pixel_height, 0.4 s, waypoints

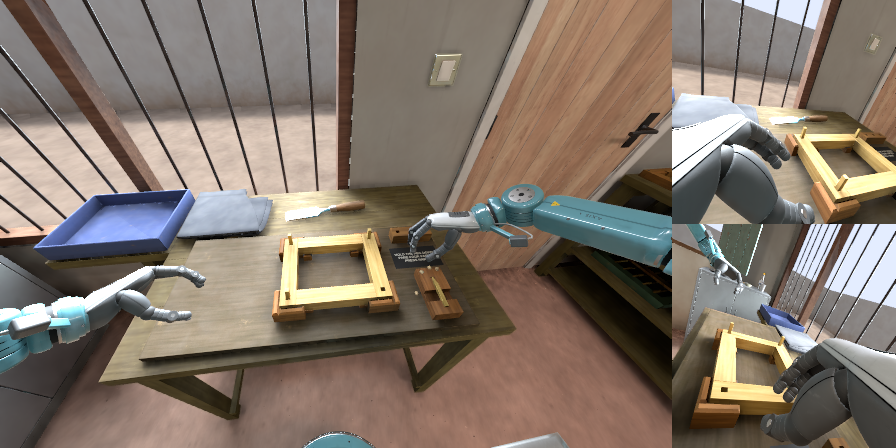R 213 427 357, -40 90 -20, -85 -28 44, 26, tips 15 26 125, 21 67 126, 4 68 125. L -279 395 220, 81 58 8, 10 0 -99, 56, tips 15 -11 124, 21 -82 126, 4 -82 126. Base. Head -9 43. Camera 575, 0 68 73, 100 0 0

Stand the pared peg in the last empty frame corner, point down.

R444267145534461473501t500500500i500500500m501500500 L190296180t500500500i500500500m500499500 B500500500
